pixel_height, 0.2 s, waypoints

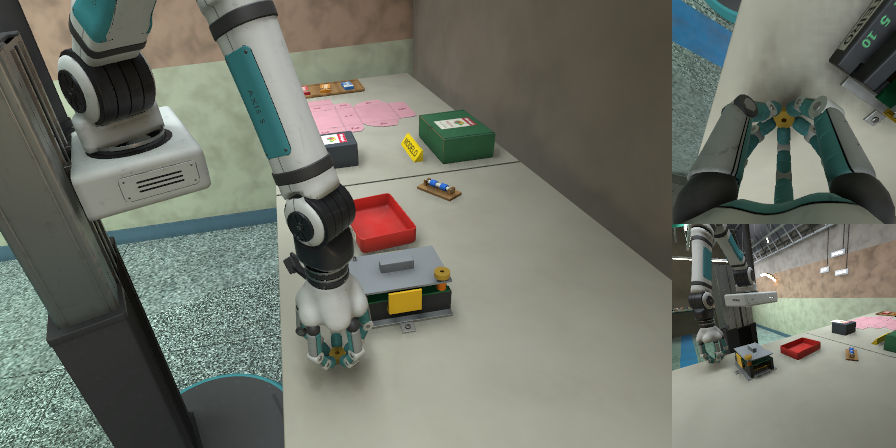R -44 520 467, 0 100 0, 96 0 -27, 21, tips 0 -19 147, 17 -6 146, 11 15 146, -11 14 146, -17 -6 146. Base. Camera 555, -5 52 85, 100 9 0

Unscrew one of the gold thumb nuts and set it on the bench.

R337350033500500500485t500510495i493503497m494491495r504489495l511505494 B500500500
